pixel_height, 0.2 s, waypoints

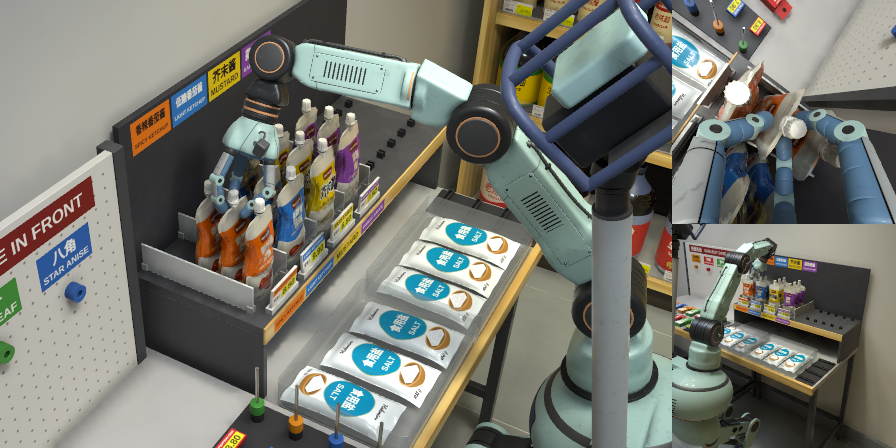R -131 886 1231, -25 87 -43, -92 -8 37, 25, tips 0 -21 146, 18 11 147, -17 10 147. Base. Camera 1214, 3 60 80, 100 -4 0

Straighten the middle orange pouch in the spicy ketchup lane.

R232205328500504500501t500499500i500499500m500499500 B499500500
